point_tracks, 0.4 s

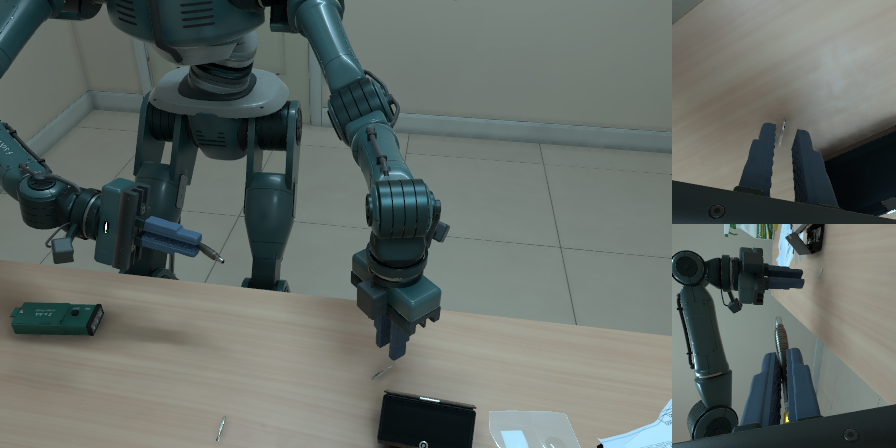R -194 26 826, 96 27 -6, -23 91 35, 7. L 69 151 787, 1 80 59, 58 48 -66, 16. Camera 631, 0 -81 -58
0: (104.8, 217.9, 0.834)
1: (190.7, 233.2, 0.822)
2: (187.6, 251.7, 0.831)
10: (394.6, 270.1, 0.716)
11: (398.9, 350.6, 0.775)
12: (380.8, 333.4, 0.799)

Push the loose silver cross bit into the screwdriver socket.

0: (104.7, 217.8, 0.834)
1: (190.3, 235.4, 0.823)
2: (187.9, 249.2, 0.830)
10: (395.0, 280.6, 0.726)
11: (399.5, 359.1, 0.786)
12: (381.3, 342.0, 0.809)
